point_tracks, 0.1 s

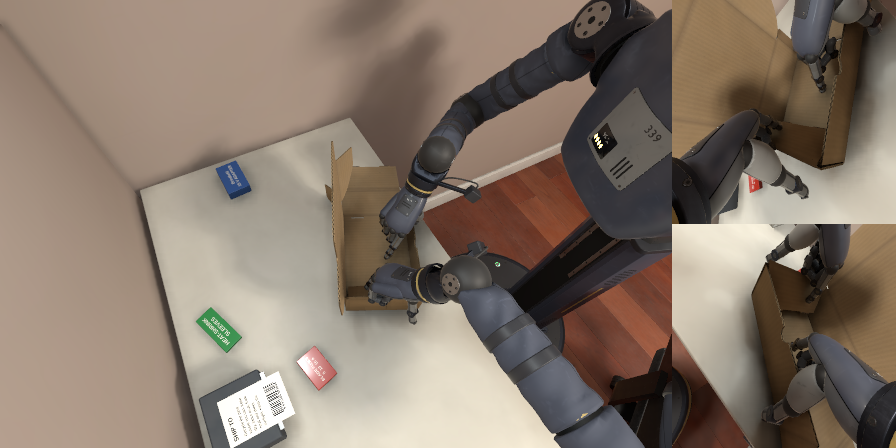R 156 31 868, 6 46 89, -65 69 -32, 68, tips 16 -8 123, 16 106 124, 6 44 74, -10 40 66, -21 39 60. L 106 156 741, -10 69 71, 74 53 -41, 67, tips 18 10 124, 15 -100 125, 6 -43 74, -10 -40 66, -21 -39 60. Base. Camera 776, 0 -52 -85
0: (406.9, 211.6, 0.761)
1: (411.8, 223.3, 0.882)
2: (389.7, 249.8, 0.854)
3: (0.016, -0.008, 0.123)
4: (0.016, 0.106, 0.124)
5: (0.006, 0.044, 0.074)
6: (-0.010, 0.040, 0.066)
7: (-0.021, 0.039, 0.060)
10: (401.5, 263.7, 0.655)
11: (405.5, 313.9, 0.723)
12: (371.1, 287.3, 0.758)
13: (0.018, 0.010, 0.124)
14: (0.015, -0.100, 0.125)
15: (0.006, -0.043, 0.074)
16: (-0.010, -0.040, 0.066)
17: (-0.021, -0.039, 0.060)
base: (0.000, 0.000, 0.000)

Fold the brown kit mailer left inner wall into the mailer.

0: (404.9, 216.7, 0.772)
1: (410.3, 226.9, 0.890)
2: (392.2, 249.5, 0.871)
4: (0.018, 0.092, 0.127)
7: (-0.020, 0.039, 0.059)
10: (401.9, 269.1, 0.660)
11: (403.4, 319.4, 0.726)
12: (372.3, 291.0, 0.764)
13: (0.015, 0.012, 0.123)
14: (0.015, -0.094, 0.127)
